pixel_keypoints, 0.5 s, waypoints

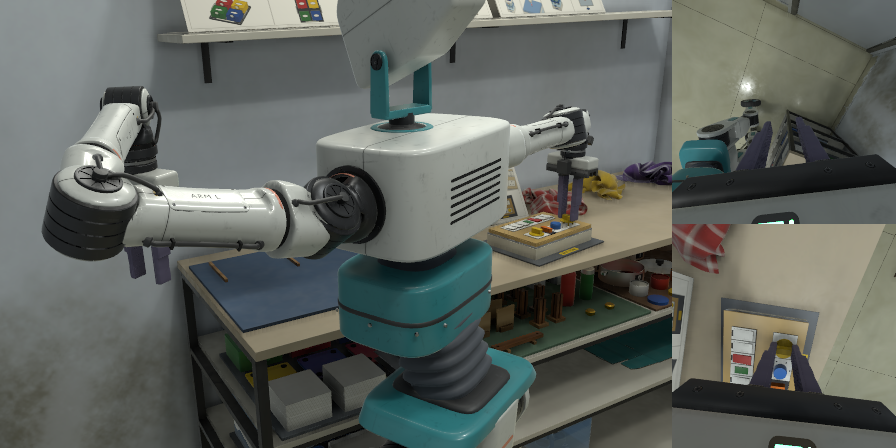R 638 -26 1794, 4 95 31, 58 23 -78, 27. L -294 76 1032, 4 95 31, -86 -13 50, 44. Base. Camera 634, -4 -95 -31

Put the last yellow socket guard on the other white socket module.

R733424501726486495733488507 L305462500300565500329575500 B500500500
